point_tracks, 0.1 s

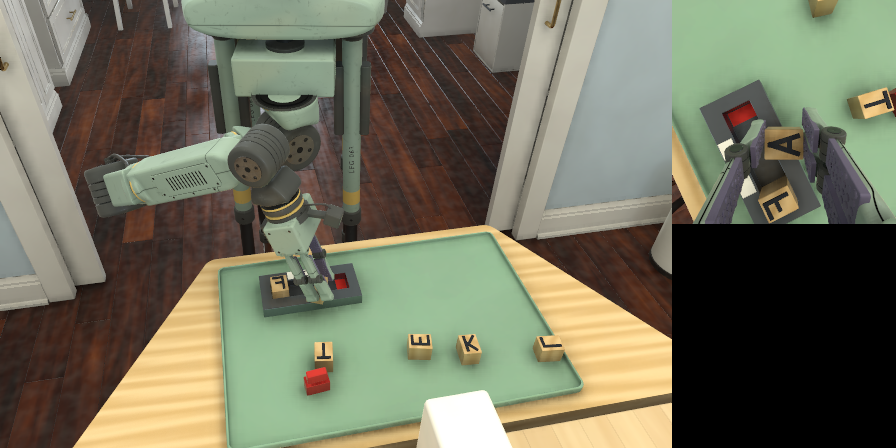R -24 94 930, 34 77 53, -26 62 -74, 35. Base. Camera 750, 0 -76 -65
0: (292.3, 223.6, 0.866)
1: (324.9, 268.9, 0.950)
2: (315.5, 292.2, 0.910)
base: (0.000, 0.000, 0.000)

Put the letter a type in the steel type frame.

0: (276.8, 221.0, 0.876)
1: (305.9, 266.3, 0.959)
2: (306.5, 275.2, 0.944)
